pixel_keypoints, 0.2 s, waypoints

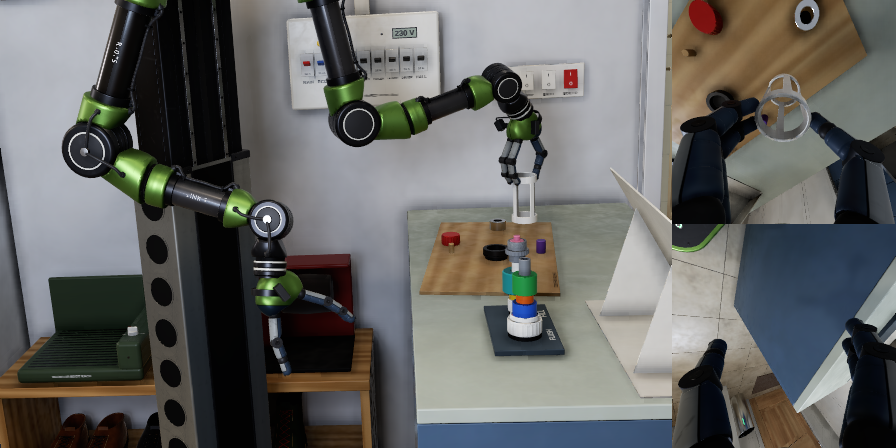R -36 212 1637, 60 79 17, 75 -62 23, 126, tips 0 -75 146, 12 74 147, -12 74 147. L 441 -113 2106, 6 97 25, 83 -19 52, 52, tips 0 34 145, 12 -35 147, -12 -34 147. Base. Camera 1500, -5 -97 -26

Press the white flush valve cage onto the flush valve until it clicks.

R440596500t500500500i500500500m500500500 L687339467696414466678420469t500487498i500512498m500511498 B500500500
